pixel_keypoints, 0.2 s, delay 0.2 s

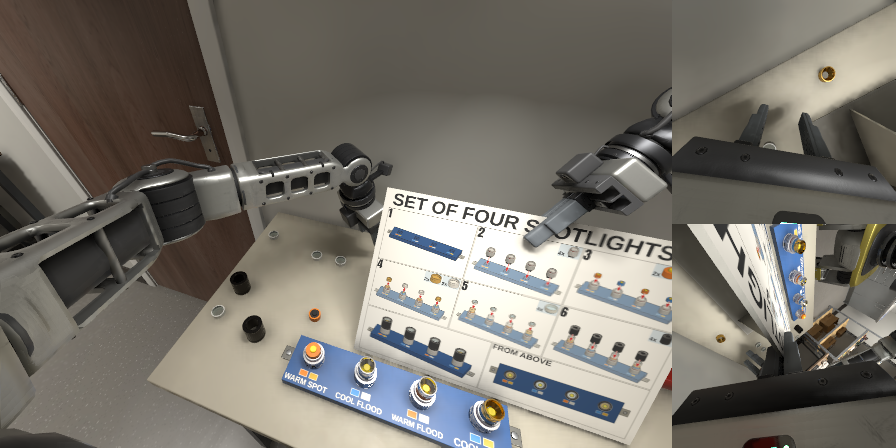R 282 17 384, -64 70 33, -29 18 -94, 3. L 80 22 632, 27 60 75, 51 57 -64, 44. Base. Camera 510, 0 -74 -67

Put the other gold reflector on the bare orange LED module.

R778419499694514493699518504 L546476511566540494555512502 B500500500
